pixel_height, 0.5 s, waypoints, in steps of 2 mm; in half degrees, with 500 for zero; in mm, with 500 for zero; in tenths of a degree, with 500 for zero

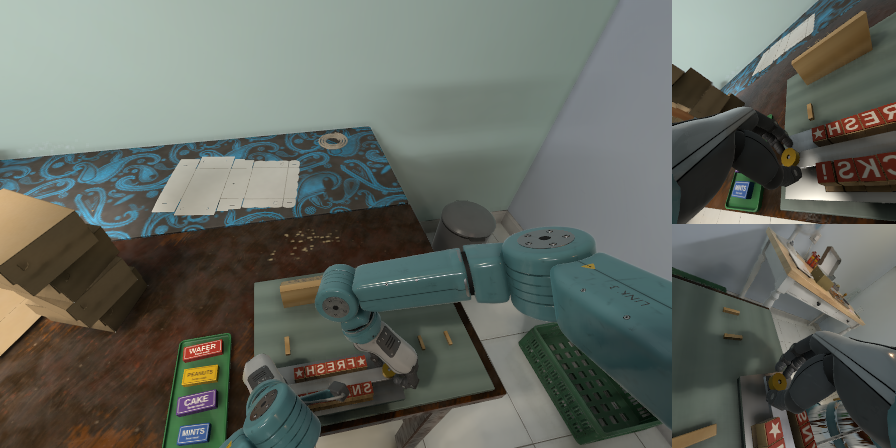R 102 620 219, 1 100 0, 83 -1 -56, 29, tips 15 25 124, 24 69 125, 6 69 125. L -115 621 179, 0 100 0, 62 0 -79, 30, tips 15 -24 124, 24 -69 125, 6 -70 125. Base. Camera 1421, 0 72 70, 100 0 0

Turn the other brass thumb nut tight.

R389368400500529501491t500501500i500493500m500495500 L272391400499530500490t500499500i500508500m500507500 B500500500
